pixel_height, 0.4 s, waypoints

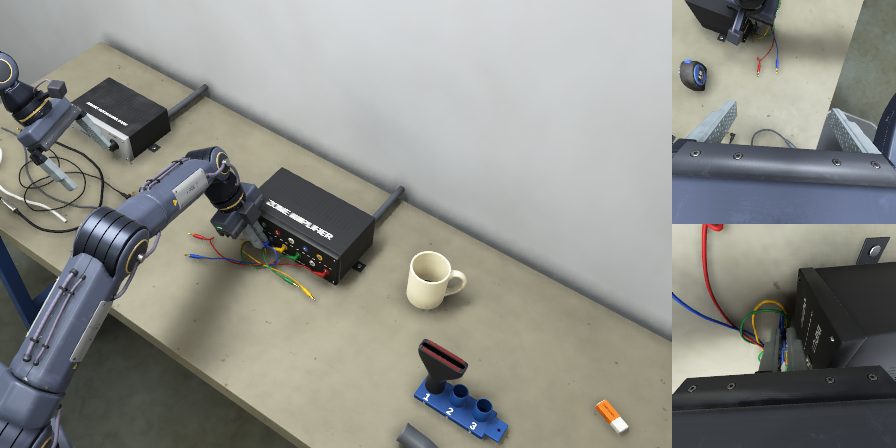R -121 1200 979, 41 91 -7, 49 -16 85, 6. L -439 996 993, 58 79 -20, -32 0 -95, 110. Camera 1233, 3 76 65, 100 -3 0

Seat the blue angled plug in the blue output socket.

R258239033500501501515 L086162236500500500500
